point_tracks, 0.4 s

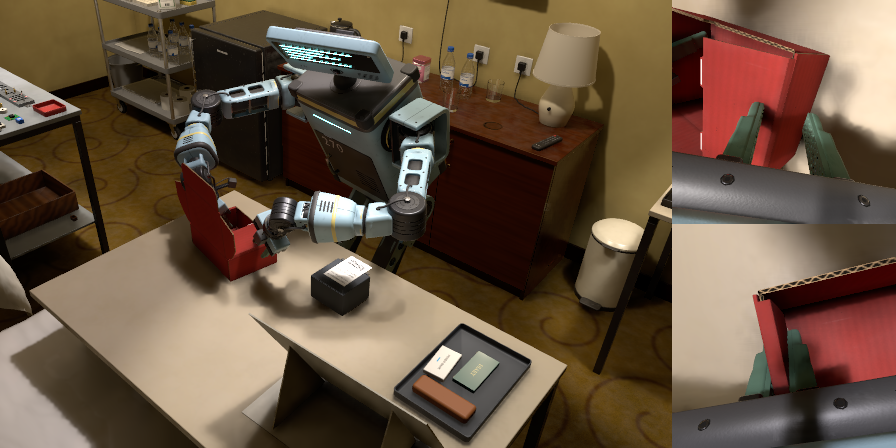R -342 2 1932, 30 63 72, 61 46 -65, 9. L -210 64 1732, -38 42 82, 49 85 -21, 39. Base. Camera 1109, 3 -83 -56
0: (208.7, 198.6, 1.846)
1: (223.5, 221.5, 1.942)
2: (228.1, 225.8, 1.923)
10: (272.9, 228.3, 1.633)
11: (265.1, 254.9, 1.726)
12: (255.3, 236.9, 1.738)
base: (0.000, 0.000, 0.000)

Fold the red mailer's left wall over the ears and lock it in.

0: (208.4, 202.3, 1.850)
1: (224.9, 224.1, 1.946)
2: (229.1, 227.9, 1.929)
10: (261.2, 225.4, 1.661)
11: (265.3, 255.4, 1.751)
12: (254.5, 239.5, 1.773)
